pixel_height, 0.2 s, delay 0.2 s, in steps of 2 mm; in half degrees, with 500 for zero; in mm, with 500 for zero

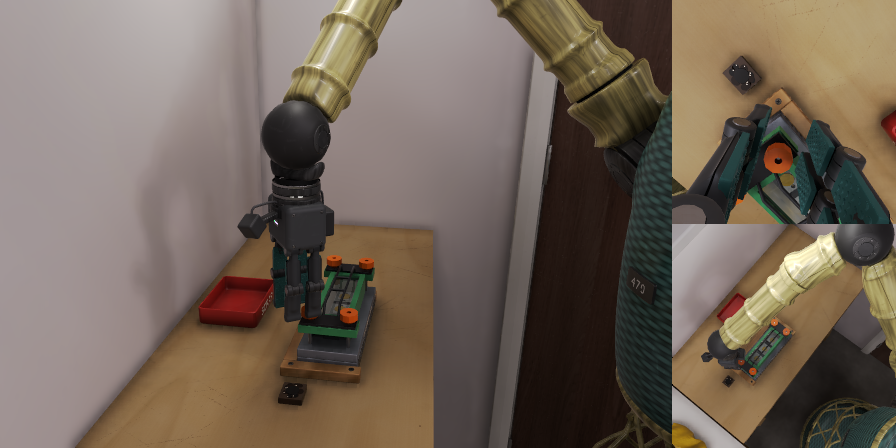R -51 375 735, -1 100 -1, -41 0 91, 34. Camera 1364, 0 34 94, 100 -1 0

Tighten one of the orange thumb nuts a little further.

R295303491500500500482
